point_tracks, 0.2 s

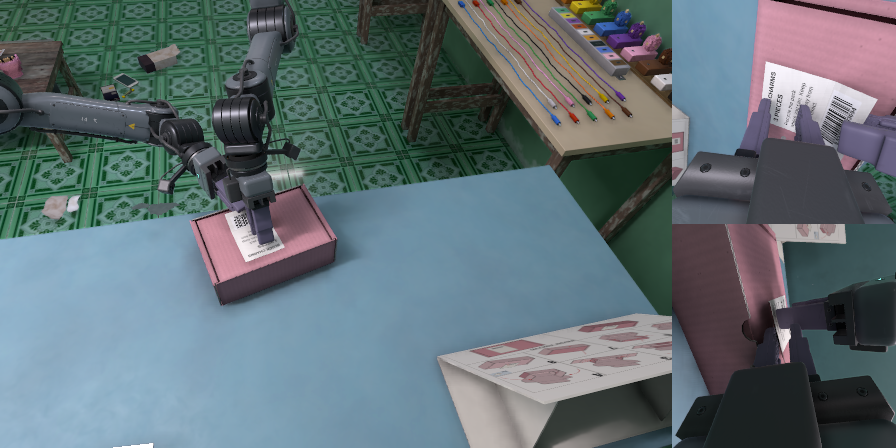R -182 -31 829, 64 71 -28, 14 -47 -87, 16. L -137 14 795, 9 87 49, -45 -40 80, 31. Base. Camera 748, 6 -61 -79
0: (205.1, 164.7, 0.862)
1: (240.6, 211.5, 0.844)
2: (239.7, 202.1, 0.813)
10: (248.4, 170.3, 0.737)
11: (256.6, 225.0, 0.816)
12: (265.4, 236.5, 0.775)
base: (0.000, 0.000, 0.000)

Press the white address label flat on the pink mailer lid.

0: (204.7, 164.0, 0.864)
1: (240.2, 210.6, 0.846)
2: (239.2, 200.8, 0.814)
10: (248.7, 172.0, 0.741)
11: (256.9, 226.5, 0.820)
12: (265.7, 237.9, 0.778)
